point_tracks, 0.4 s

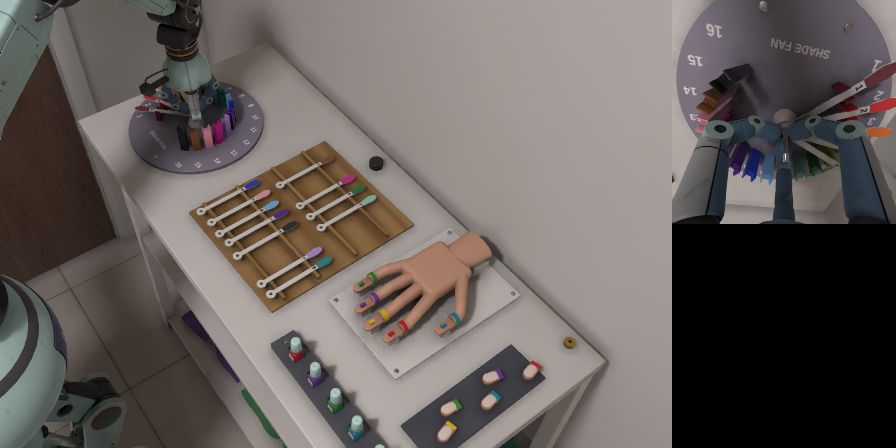R -281 -221 1469, 0 63 78, -28 -75 60, 10, tips 0 -12 133, 12 7 133, -11 6 132. Base. Camera 1829, 0 -64 -77
0: (184.3, 63.7, 1.376)
1: (195.0, 116.8, 1.460)
2: (192.5, 106.8, 1.478)
3: (0.000, -0.012, 0.133)
4: (0.012, 0.007, 0.133)
5: (-0.011, 0.006, 0.132)
base: (0.000, 0.000, 0.000)

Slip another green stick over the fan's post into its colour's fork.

0: (184.4, 51.2, 1.348)
1: (195.6, 108.0, 1.429)
2: (192.4, 94.3, 1.453)
3: (0.000, -0.019, 0.133)
4: (0.015, 0.009, 0.133)
5: (-0.016, 0.008, 0.132)
